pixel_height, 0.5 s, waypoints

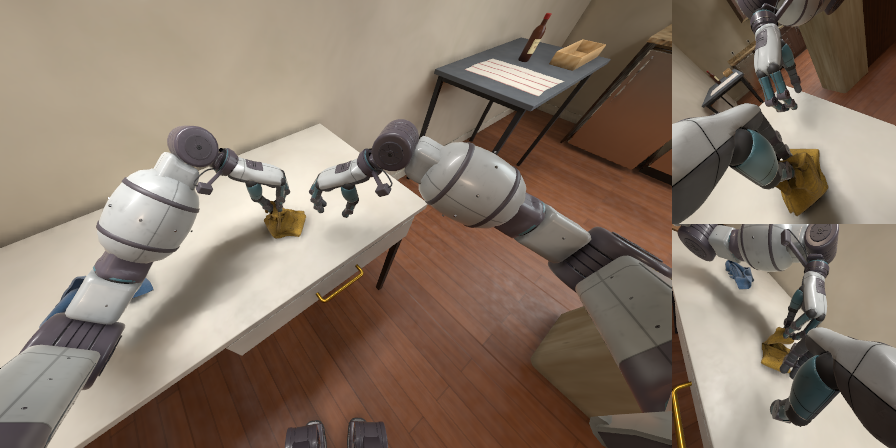R -7 492 428, -5 100 1, -96 -5 28, 50, tips 21 23 153, 30 93 154, 6 93 154. L -175 503 451, 5 100 1, -93 6 -36, 0, tips 22 -42 154, 30 -63 155, 7 -61 154. Base. Camera 747, 0 80 61, 100 0 0

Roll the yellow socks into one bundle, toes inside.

R333208255500500500500t500500500i500500500m500500500 L292208203501525499500t504459482i498527487m500510494 B500500500
